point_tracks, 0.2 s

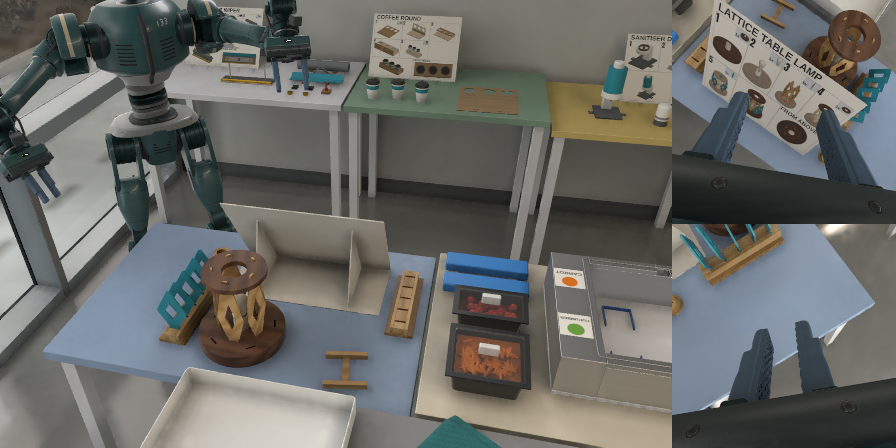R -700 -70 1458, 55 83 13, -56 48 -68, 21. L -109 -345 1489, 13 99 -10, -98 11 -15, 58. Base. Camera 1055, -2 -83 -56
0: (18.8, 152.9, 1.443)
1: (56.2, 190.6, 1.472)
2: (41.5, 198.0, 1.445)
10: (285.6, 38.8, 1.501)
11: (275.9, 86.0, 1.483)
12: (306.8, 83.5, 1.495)
base: (0.000, 0.000, 0.000)

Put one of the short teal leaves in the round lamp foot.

0: (18.9, 152.9, 1.443)
1: (56.3, 190.6, 1.472)
2: (41.7, 198.0, 1.445)
10: (285.7, 39.0, 1.501)
11: (276.1, 86.2, 1.483)
12: (307.0, 83.7, 1.495)
base: (-0.009, -0.028, 0.039)
